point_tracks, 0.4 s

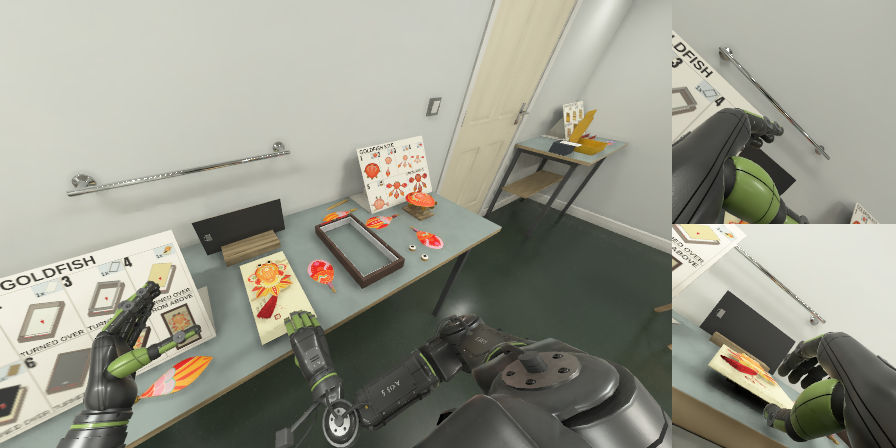R -109 280 578, -40 4 92, -28 -96 -9, 33, tips 17 32 125, 21 81 125, 4 81 125, -13 81 121, -27 83 109. L -284 146 383, 55 -58 60, 81 54 -23, 96, tips 15 12 123, 21 -106 124, 4 -106 125, -13 -107 122, -28 -104 102. Base. Camera 603, 0 -80 -60
0: (306.0, 355.0, 0.468)
1: (296.0, 341.0, 0.580)
2: (289.8, 322.1, 0.576)
3: (0.017, 0.032, 0.125)
4: (0.021, 0.081, 0.125)
5: (0.004, 0.081, 0.125)
6: (-0.013, 0.081, 0.121)
7: (-0.027, 0.083, 0.109)
10: (82.9, 378.1, 0.311)
11: (191.6, 330.3, 0.370)
12: (148.0, 287.9, 0.396)
13: (0.015, 0.012, 0.123)
14: (0.021, -0.106, 0.124)
15: (0.004, -0.106, 0.125)
16: (-0.013, -0.107, 0.122)
17: (-0.028, -0.104, 0.102)
base: (0.000, 0.000, 0.000)

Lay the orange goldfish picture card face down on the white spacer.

0: (306.1, 356.0, 0.471)
1: (296.2, 341.8, 0.583)
2: (290.0, 323.0, 0.579)
3: (0.018, 0.032, 0.125)
4: (0.021, 0.080, 0.125)
5: (0.004, 0.080, 0.125)
10: (82.9, 378.0, 0.311)
11: (191.6, 330.3, 0.370)
12: (148.0, 287.9, 0.396)
